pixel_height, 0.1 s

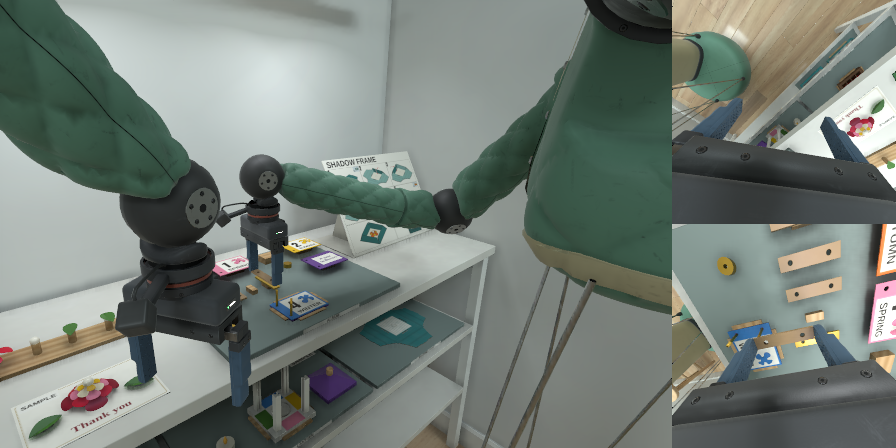R -143 360 759, 0 100 0, -69 0 73, 80. L -154 306 359, 0 100 1, -96 0 27, 110. Base. Camera 442, 1 31 95, 100 -3 0

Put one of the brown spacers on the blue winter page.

R276280078500500499494 L191379136
